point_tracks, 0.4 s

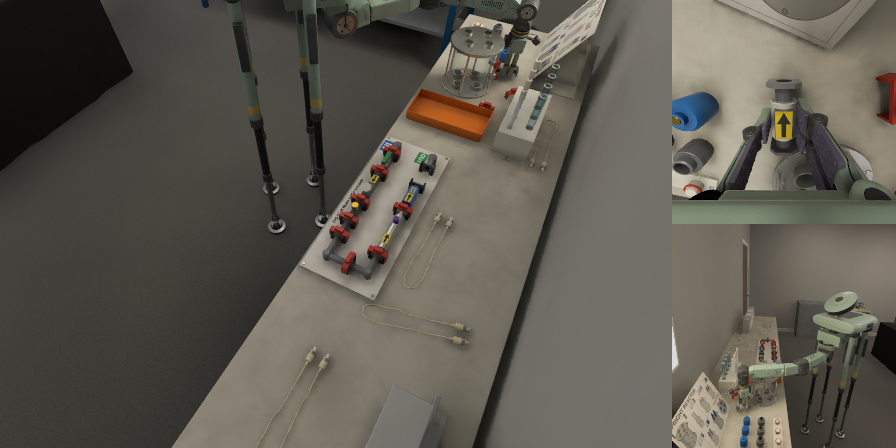R 698 -636 1748, 0 58 81, -15 80 -58, 29. Base. Camera 1080, -1 -59 -81
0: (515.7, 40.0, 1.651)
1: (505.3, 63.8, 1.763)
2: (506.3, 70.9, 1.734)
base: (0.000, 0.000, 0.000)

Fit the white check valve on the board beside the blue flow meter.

0: (525.7, 28.1, 1.564)
1: (514.3, 56.0, 1.667)
2: (515.5, 59.2, 1.655)
